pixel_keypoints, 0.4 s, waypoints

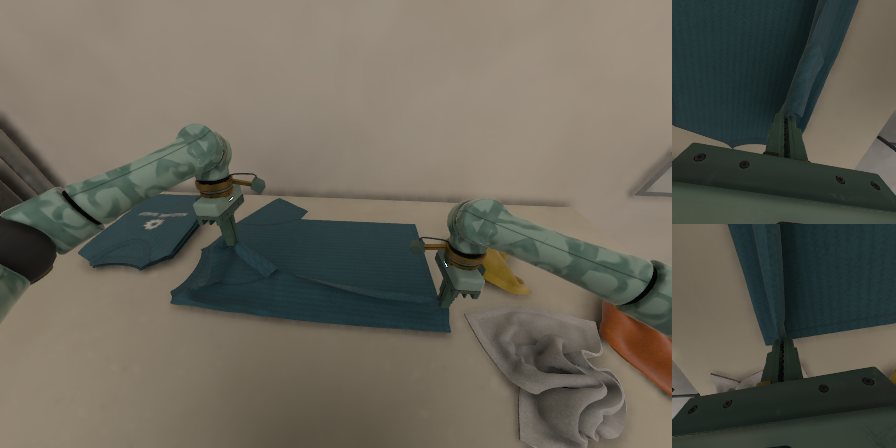R 243 172 504, -1 85 53, 7 -53 84, 3. L -247 36 534, 0 85 53, -8 53 -84, 3. Base. Head 7 40. Camera 1341, 0 -77 -64

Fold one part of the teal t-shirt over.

R618547550604613537603605526 L395457608404523594407518581 E501500
